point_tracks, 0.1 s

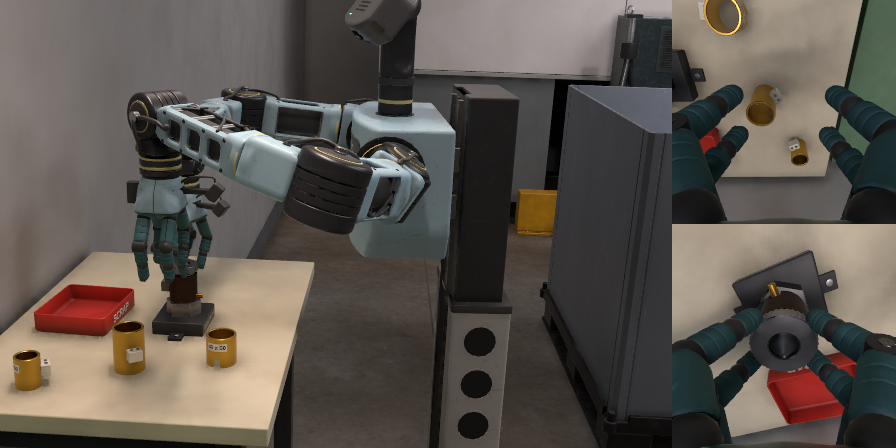R -267 70 1458, -3 96 28, -41 24 -88, 30, tips 20 -23 130, 19 24 130, -19 25 131, -19 -25 131. L -254 59 1226, -3 96 27, -7 27 -96, 59, tips 19 38 131, 19 -38 131, -19 -38 131, -19 38 131. Base. Camera 1450, 3 -96 -28
0: (181.1, 196.5, 1.425)
1: (190.5, 258.8, 1.480)
2: (174.2, 267.0, 1.436)
3: (0.020, -0.023, 0.130)
4: (0.019, 0.024, 0.130)
5: (-0.019, 0.025, 0.131)
6: (-0.019, -0.025, 0.131)
10: (160.3, 183.3, 1.194)
11: (155.2, 271.5, 1.188)
12: (169.7, 254.5, 1.264)
13: (0.019, 0.038, 0.131)
14: (0.019, -0.038, 0.131)
15: (-0.019, -0.038, 0.131)
16: (-0.019, 0.038, 0.131)
base: (0.000, 0.000, 0.000)

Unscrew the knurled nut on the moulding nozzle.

0: (181.4, 196.3, 1.425)
1: (192.4, 258.5, 1.481)
2: (173.0, 266.9, 1.436)
3: (0.020, -0.026, 0.130)
4: (0.019, 0.027, 0.130)
5: (-0.019, 0.028, 0.131)
6: (-0.019, -0.028, 0.131)
10: (160.4, 183.3, 1.194)
11: (155.3, 271.5, 1.188)
12: (169.8, 254.4, 1.265)
